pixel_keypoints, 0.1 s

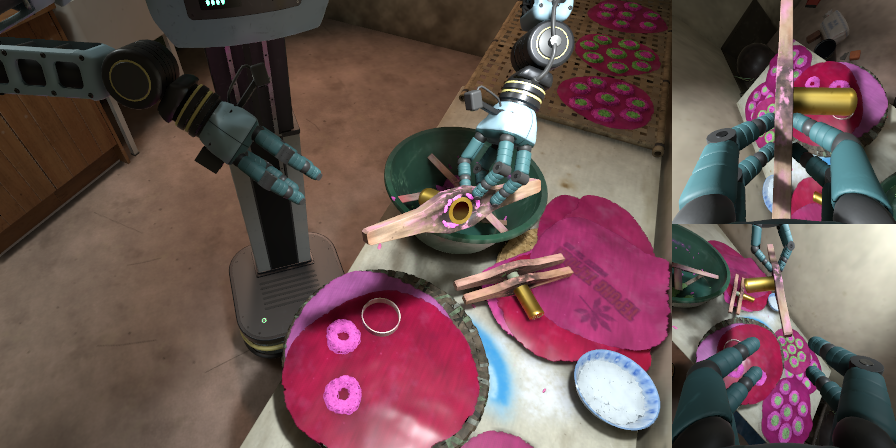R -47 -59 558, 80 52 31, 19 27 -94, 49, tips 18 -33 131, 19 33 131, -19 33 131, -19 -33 131. L 219 -48 641, -35 93 11, -37 -25 90, 10, tips 19 13 129, 19 -13 130, -19 -14 130, -19 13 130. Camera 917, -1 -63 -78

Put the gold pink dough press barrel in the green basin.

R365352482446426489450441479t500499500i500500500m500500500r500500500 L669356531643469515654471532t500464473i500549450m500549451r500452453
